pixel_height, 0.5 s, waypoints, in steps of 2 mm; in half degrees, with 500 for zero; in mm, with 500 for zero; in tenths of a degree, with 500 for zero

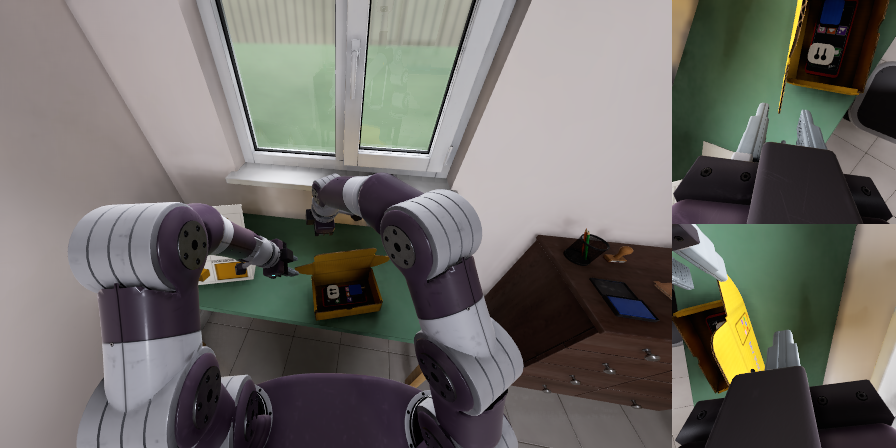R -51 495 488, -16 92 36, -12 -38 92, 0. L -135 578 413, 32 87 37, 15 33 -93, 36. Base. Camera 1519, 0 69 72, 100 0 0

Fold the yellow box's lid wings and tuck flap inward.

R319229512500500500500 L297267454497500499500 B500500500
